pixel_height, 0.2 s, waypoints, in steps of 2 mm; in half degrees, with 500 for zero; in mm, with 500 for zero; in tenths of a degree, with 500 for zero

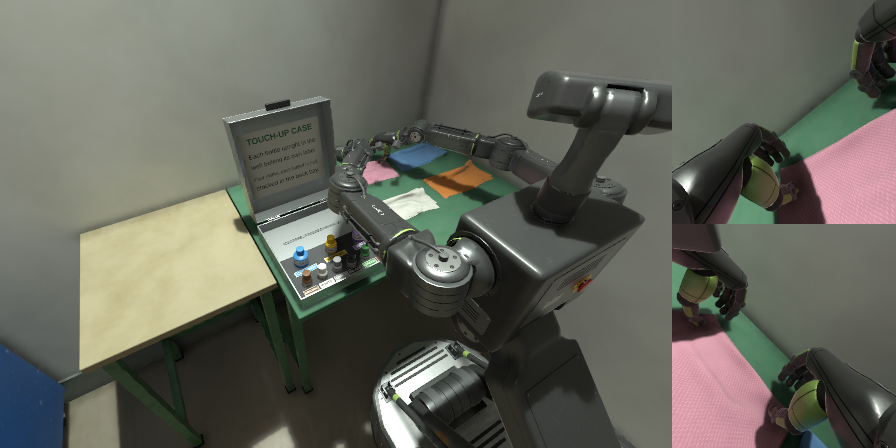R 153 674 1124, -25 95 18, -72 -31 62, 36, tips 16 22 124, 21 72 125, 4 72 125, -13 73 122, -28 75 109. L -4 674 1040, -21 95 23, 49 30 -82, 35, tips 14 -21 124, 21 -72 125, 4 -72 125, -12 -72 122, -27 -75 109. Base. Camera 1497, 0 68 73, 100 1 0

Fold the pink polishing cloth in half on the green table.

R373155411500500500499t500501500i500500500m500500500r500500500l500500500 L334167411500500500499t501500501i500500500m500501500r500500500l500500500 B500500500
